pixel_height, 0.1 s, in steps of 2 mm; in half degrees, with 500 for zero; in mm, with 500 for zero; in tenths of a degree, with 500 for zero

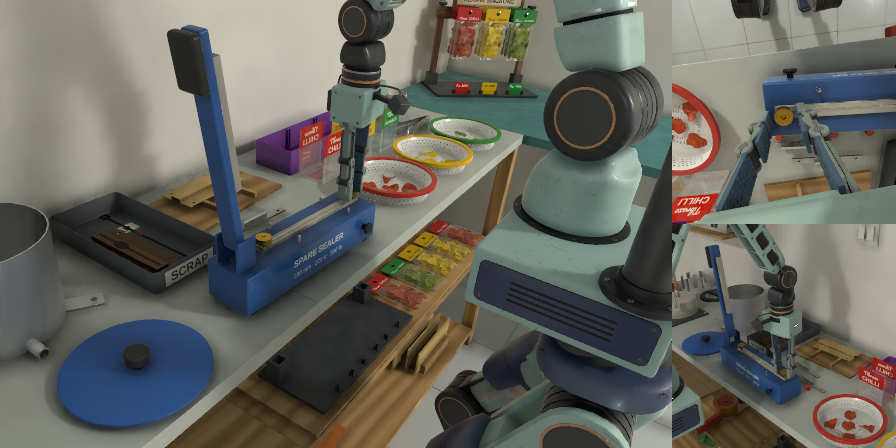R 56 421 905, 0 100 0, -43 0 -90, 34. Base. Camera 1307, 3 49 87, 100 -7 0

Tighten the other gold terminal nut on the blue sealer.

R350183443500446500500 B500500500
